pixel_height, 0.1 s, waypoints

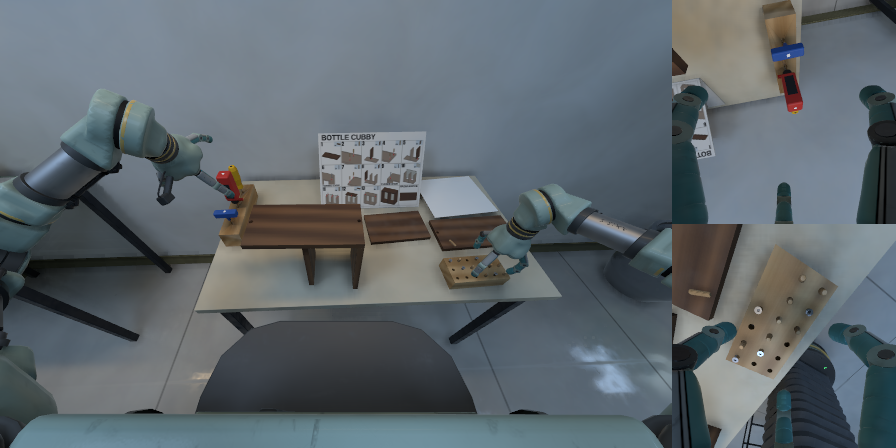R 450 576 349, 0 100 1, 7 0 -100, 105, tips 0 -62 147, 52 30 147, -52 30 146. L -340 344 471, -10 79 60, -92 15 -36, 142, tips 0 89 143, 77 -44 143, -76 -44 143. Base. Head 0 49. Camera 685, 0 75 66, 100 0 0

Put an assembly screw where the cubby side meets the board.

R483258119499499500489t500503500i493496500m507496500 L201172341i500500500 B500500500 E504499
